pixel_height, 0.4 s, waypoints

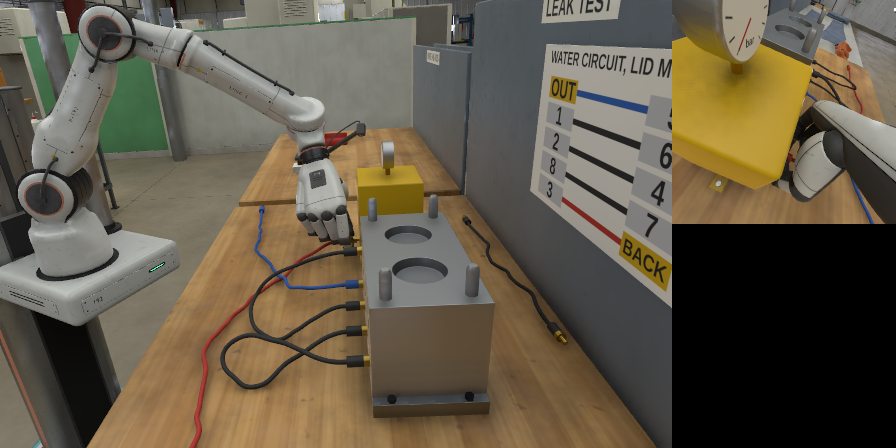R 6 428 912, 26 95 14, -4 15 -99, 0, tips 25 51 154, 26 80 156, 9 64 89, -14 61 80, -32 60 73. Base. Camera 464, -2 38 92, 100 6 0

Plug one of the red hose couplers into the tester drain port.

R355241037500501500500t503530482i507472480m500500499r500501499l500500500 B500500500
